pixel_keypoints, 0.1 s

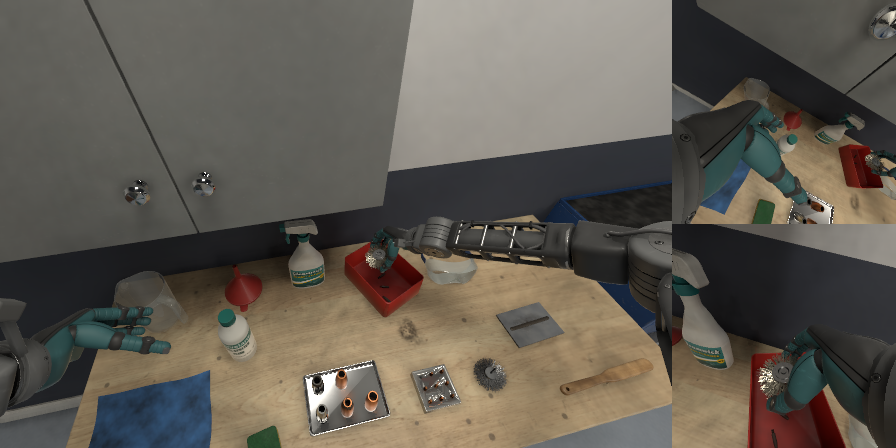R 122 91 848, -37 70 61, -18 -70 69, 69, tips 15 6 125, 21 90 125, 4 91 125, -12 84 122. L -277 159 452, 70 22 68, 66 16 -73, 96, tips 15 12 123, 21 -106 124, 4 -106 125, -13 -107 122. Base. Head -31 46. Camera 825, 0 -70 -72

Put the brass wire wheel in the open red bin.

R563503501545563508539532495t501521498i499487500m500491500r500500500 L208659500 B500500500
